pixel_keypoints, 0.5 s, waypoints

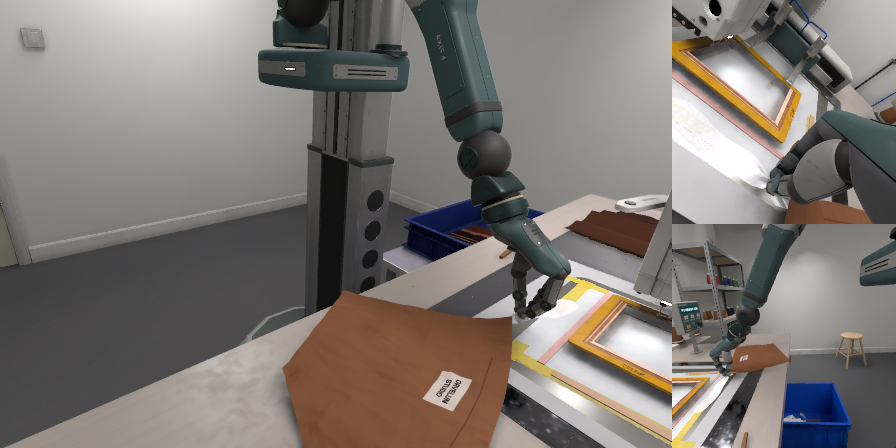R 288 126 576, -5 92 39, 56 34 -75, 0, tips 14 39 125, 17 51 125, 5 47 125. Camera 1142, 5 -92 -38

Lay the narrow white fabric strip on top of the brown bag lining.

R722461476694571478706580478t503521492i502486494m500494496
